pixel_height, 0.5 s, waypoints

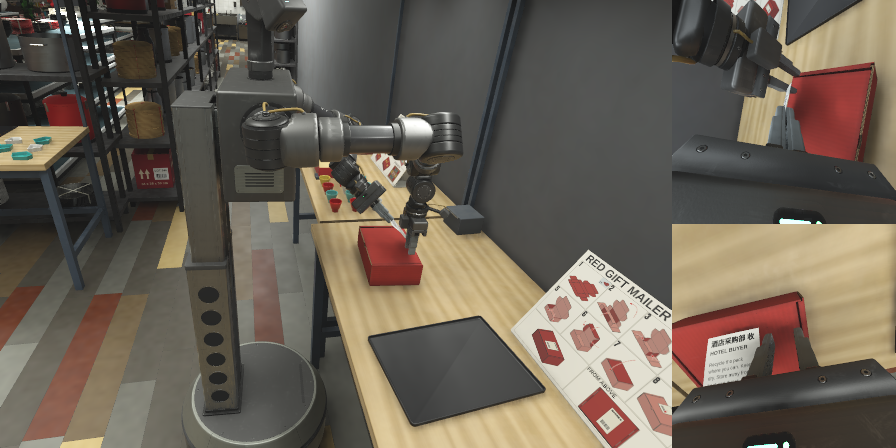R 278 665 1085, 1 100 0, 11 0 -99, 28. L 210 601 1154, 72 56 -42, -64 77 -7, 0. Base. Camera 787, 3 48 88, 100 -6 0

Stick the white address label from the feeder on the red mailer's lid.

R409247122 L388217187500500500501 B500500500
